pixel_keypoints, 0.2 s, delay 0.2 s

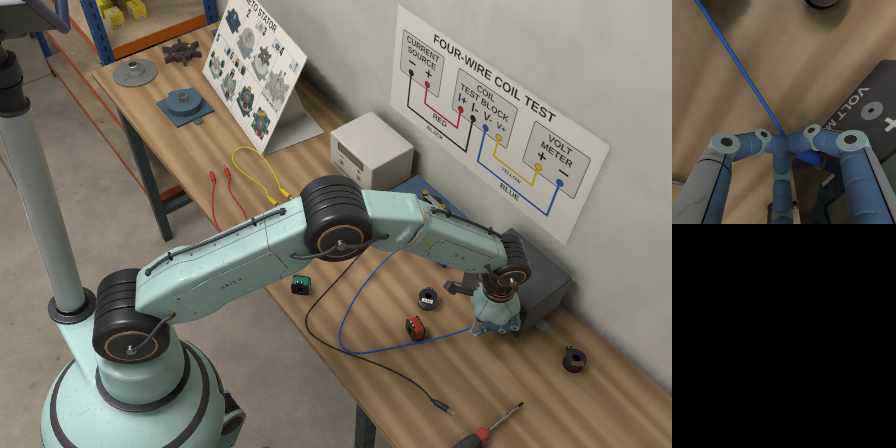R 318 213 1300, 7 59 80, 76 -55 34, 0, tips 0 -4 134, 9 5 133, -7 2 133. Base. Camera 1173, 0 -64 -77

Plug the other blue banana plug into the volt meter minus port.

R665600505651650502664635507t500521481i476486476m521490477 B500500500
